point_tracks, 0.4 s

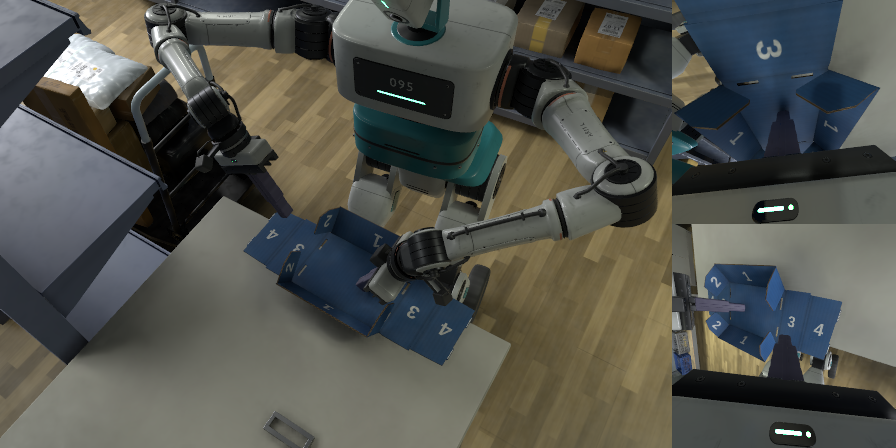R -105 -29 1191, 49 71 51, -68 -6 73, 0. L 57 119 1164, -36 30 89, -55 70 -45, 0. Base. Camera 1879, -8 -58 -81
0: (250.4, 164.2, 1.130)
1: (286.4, 209.1, 1.184)
2: (280.4, 208.7, 1.198)
10: (390.1, 269.2, 1.058)
11: (361.0, 286.5, 1.160)
12: (366.2, 279.0, 1.169)
base: (0.000, 0.000, 0.000)

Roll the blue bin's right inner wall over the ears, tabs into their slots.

0: (232.5, 156.5, 1.212)
1: (270.0, 198.0, 1.258)
2: (265.0, 198.4, 1.273)
10: (390.3, 271.0, 1.063)
11: (361.7, 288.3, 1.165)
12: (367.0, 280.6, 1.174)
